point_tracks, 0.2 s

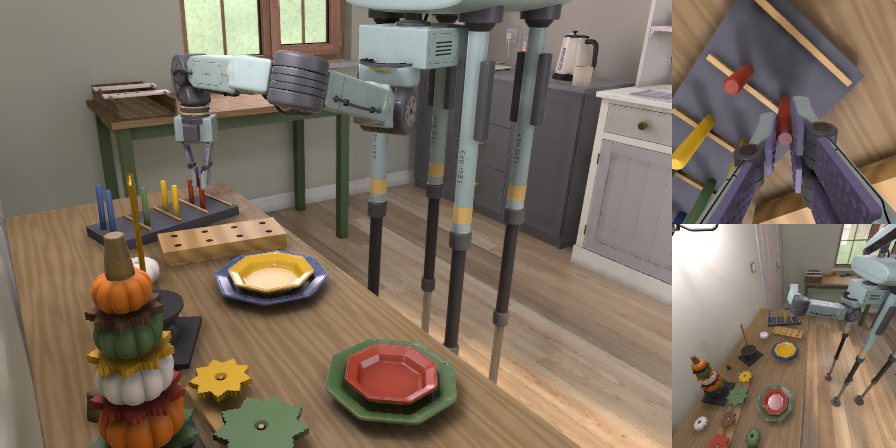R -312 -102 1302, -2 93 37, 100 4 -6, 9. Base. Camera 499, 0 -92 -38
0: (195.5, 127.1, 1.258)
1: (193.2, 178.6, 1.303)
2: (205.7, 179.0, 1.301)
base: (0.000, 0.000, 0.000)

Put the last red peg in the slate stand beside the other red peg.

0: (195.9, 132.6, 1.262)
1: (195.5, 183.8, 1.307)
2: (204.1, 184.1, 1.305)
